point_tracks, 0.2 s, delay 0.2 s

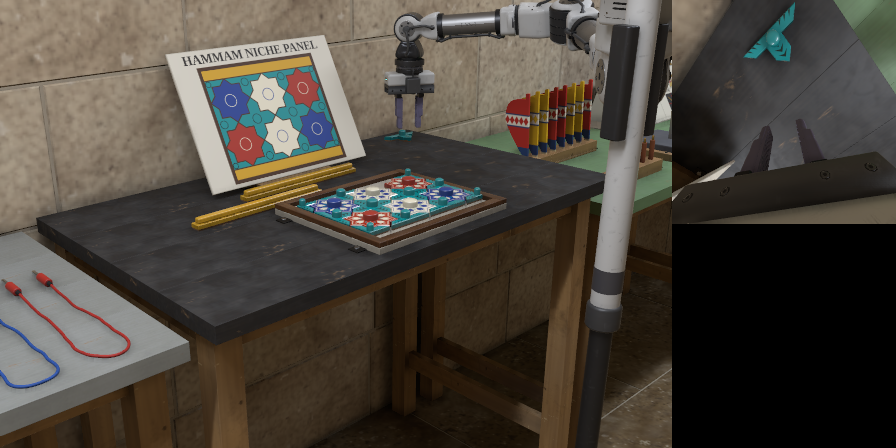R 175 -244 1931, 2 94 33, 99 -7 14, 34. Base. Camera 504, -2 -94 -34
0: (408.4, 71.4, 1.890)
1: (396.7, 122.2, 1.927)
2: (418.5, 121.1, 1.934)
base: (0.000, 0.000, 0.000)

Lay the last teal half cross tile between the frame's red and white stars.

0: (403.3, 68.9, 1.979)
1: (391.9, 117.2, 2.017)
2: (412.9, 116.4, 2.023)
